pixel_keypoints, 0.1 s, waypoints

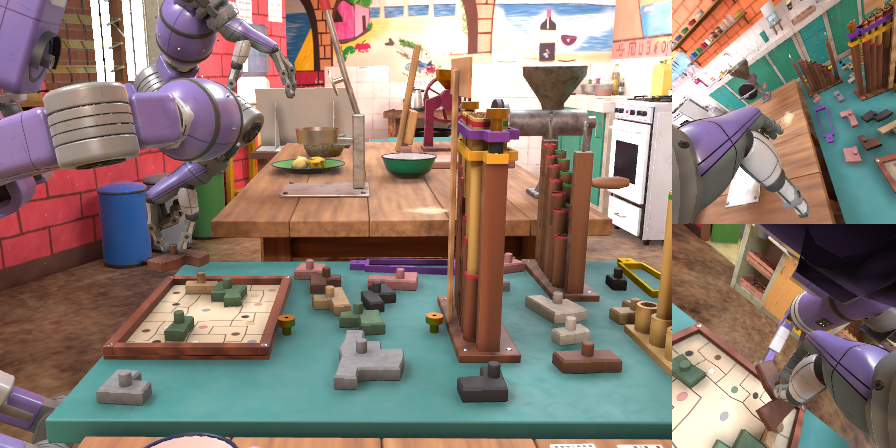R -258 33 1051, 1 98 22, -100 3 -8, 2, tips 16 36 124, 16 60 125, 7 45 63, -10 43 56. L -144 -250 1246, 1 97 22, -97 6 -22, 96, tips 15 12 123, 21 -106 124, 4 -106 125, -13 -107 122. Base. Camera 1128, -1 -97 -22

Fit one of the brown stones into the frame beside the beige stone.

R334417500344528499334528500t501512496i501489497m500499500r500499501 L421204500393303500453301500 B497491518
